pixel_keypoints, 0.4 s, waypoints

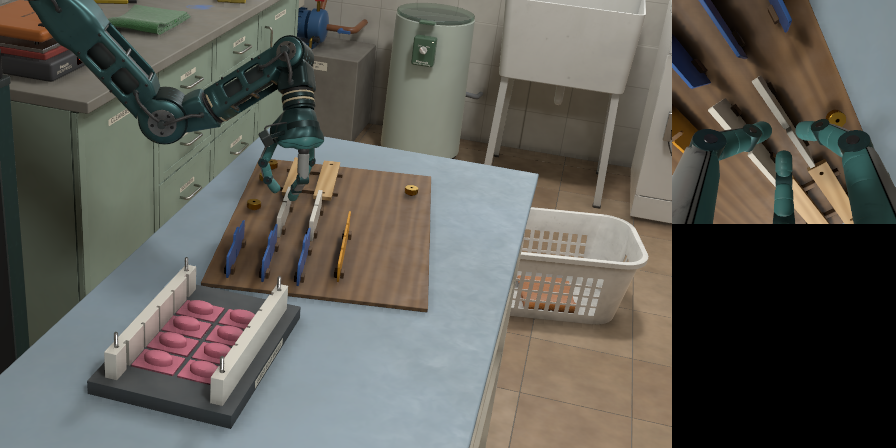R -89 -68 1775, -16 88 44, -39 -47 79, 30, tips 0 -23 152, 20 12 153, -20 11 153. Base. Camera 800, 8 -90 -44

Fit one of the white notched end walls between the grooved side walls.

R460384512457481511445461513t500500500i501500500m500500500 B500500500
